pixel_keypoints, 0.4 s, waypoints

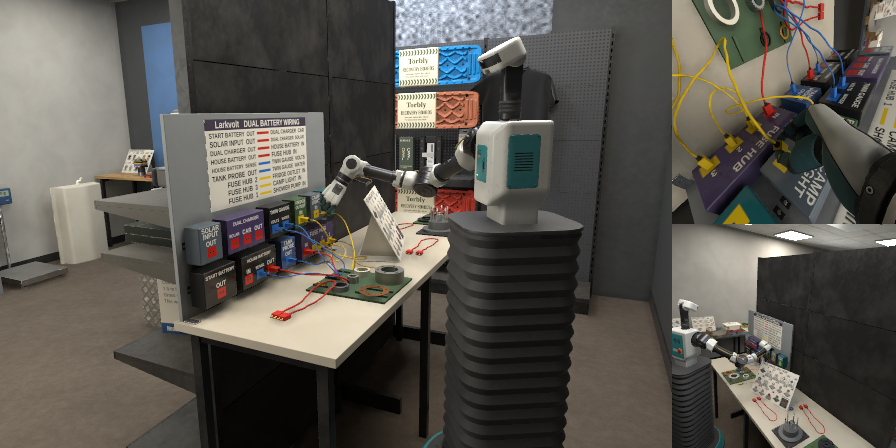R -37 -48 2029, -41 63 66, -36 55 -75, 2, tips 12 35 123, 19 59 125, 7 45 62, -10 43 56, -22 42 51. Base. Camera 1453, -2 -98 -21

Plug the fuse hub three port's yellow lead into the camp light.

R502454500490482498489483503t506509497i498490496m500500500r500500500l500500500 B500500500
